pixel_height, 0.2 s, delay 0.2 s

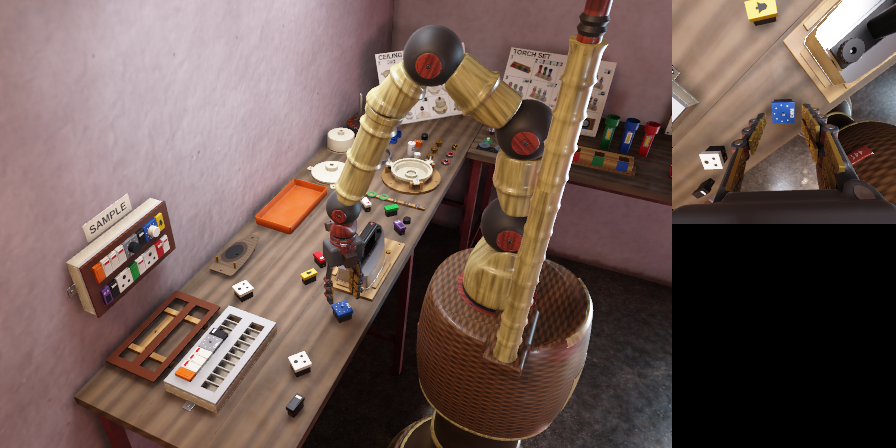R 14 1038 1068, -1 100 0, 90 0 44, 58. Base. Camera 1122, 0 61 80, 100 0 0

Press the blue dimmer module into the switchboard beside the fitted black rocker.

R340302047500501500475 B500500500
